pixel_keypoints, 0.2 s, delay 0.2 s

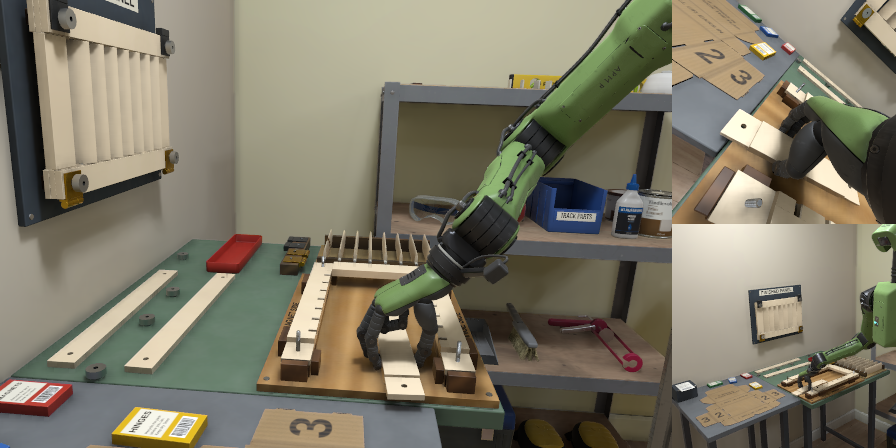R 87 190 724, -5 97 23, -100 -6 2, 42, tips 12 18 124, 24 74 125, 7 75 125, -10 40 59. Base. Camera 364, 4 -97 -23

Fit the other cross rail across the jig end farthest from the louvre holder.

R568541480573664490540658490t506537489i498482496m499481494r500501498 B500500500
